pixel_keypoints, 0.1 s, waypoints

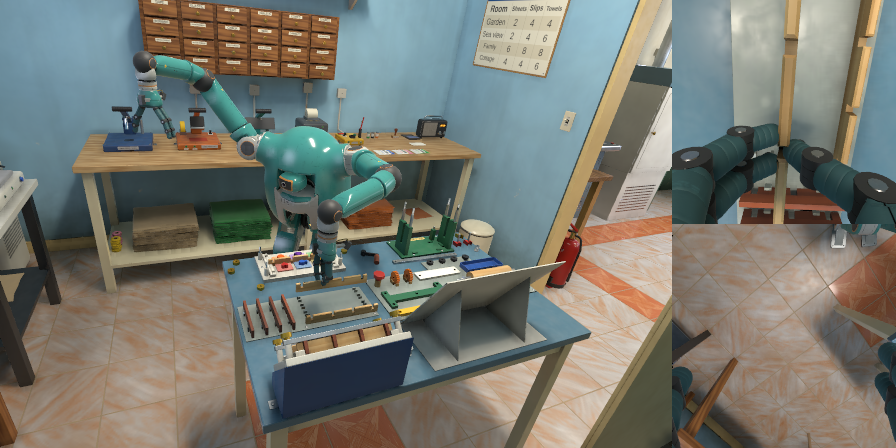R -669 -339 1417, -9 89 45, 97 19 -17, 126, tips 0 -75 146, 12 74 147, -12 74 147. L -41 175 1207, -10 89 44, 37 44 -81, 1, tips 0 8 145, 12 -10 146, -12 -10 146. Base. Camera 805, 9 -89 -45

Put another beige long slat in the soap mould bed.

R313310500300356500335365500 L473506564472556565471553558t500482490i500514493m500514494 B500500500
